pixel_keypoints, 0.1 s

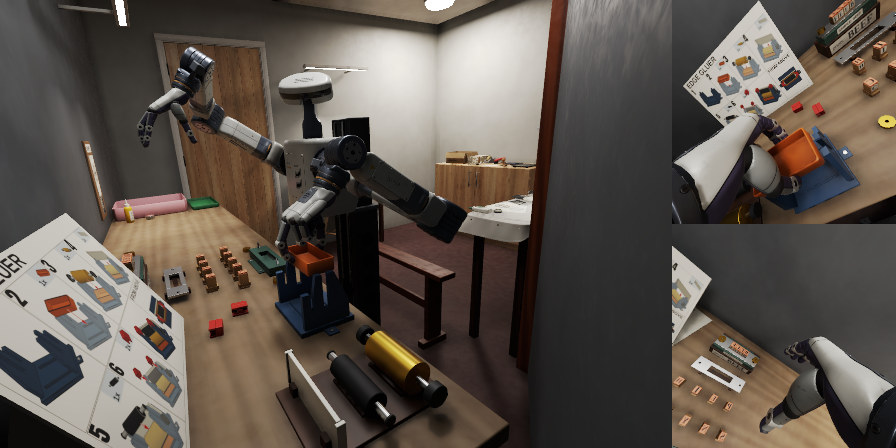R -450 -226 886, 6 96 26, -86 18 -47, 96, tips 15 -12 123, 21 106 124, 4 106 125, -13 107 122, -28 104 102. L -67 60 684, 6 97 25, 86 -18 47, 53, tips 15 -10 124, 23 -78 126, 6 -78 125, -10 -42 56, -22 -42 51. Base. Camera 370, -6 -96 -26

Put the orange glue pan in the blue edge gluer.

R326304500 L462481509481556507456568519t501481498i499510499m500509498r500500501l501501501 B500500500
